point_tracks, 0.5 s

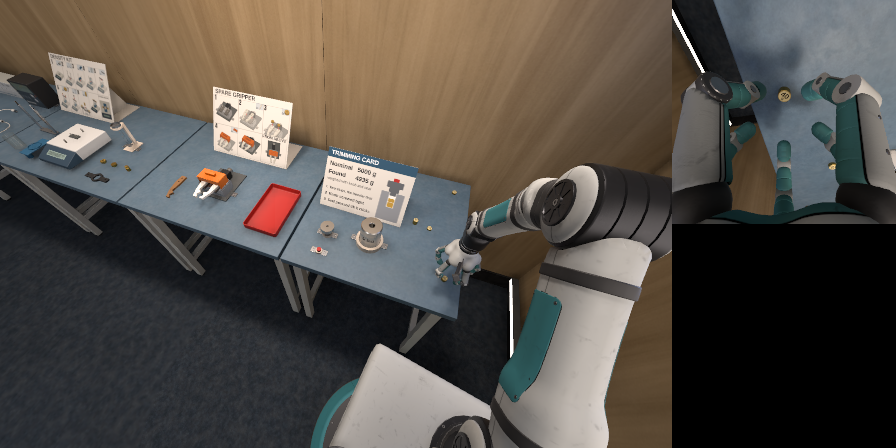R 390 155 910, 0 60 80, -11 -80 59, 68, tips 0 -42 146, 40 -13 146, 25 34 146, -25 34 146, -40 -13 146. Base. Camera 905, 0 -60 -80
0: (463.9, 250.7, 0.813)
1: (455.1, 280.9, 0.884)
2: (445.8, 257.5, 0.936)
3: (0.000, -0.042, 0.146)
4: (0.040, -0.013, 0.146)
5: (0.025, 0.034, 0.146)
6: (-0.025, 0.034, 0.146)
7: (-0.040, -0.013, 0.146)
base: (0.000, 0.000, 0.000)

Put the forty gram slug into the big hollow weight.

0: (458.8, 257.2, 0.848)
1: (450.8, 286.0, 0.917)
2: (442.0, 262.9, 0.970)
3: (0.000, -0.043, 0.147)
4: (0.041, -0.013, 0.147)
5: (0.025, 0.034, 0.147)
6: (-0.025, 0.034, 0.147)
7: (-0.041, -0.013, 0.147)
